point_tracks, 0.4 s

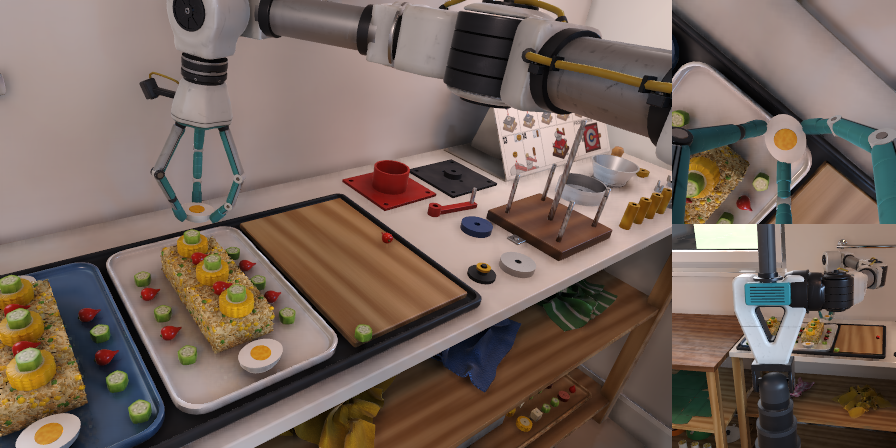R -212 -21 782, -18 85 49, 70 -25 67, 40, tips 0 -26 199, 23 13 200, -23 13 199. Camera 458, 9 -86 -51
0: (200.2, 135.7, 0.722)
1: (179.0, 213.6, 0.762)
2: (213.3, 204.7, 0.802)
3: (0.000, -0.026, 0.199)
4: (0.023, 0.013, 0.200)
5: (-0.023, 0.013, 0.199)

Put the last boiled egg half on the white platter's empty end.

0: (179.4, 148.8, 0.696)
1: (170.8, 234.0, 0.725)
2: (185.8, 222.1, 0.765)
3: (0.000, -0.023, 0.199)
4: (0.016, 0.009, 0.198)
5: (-0.019, 0.012, 0.198)
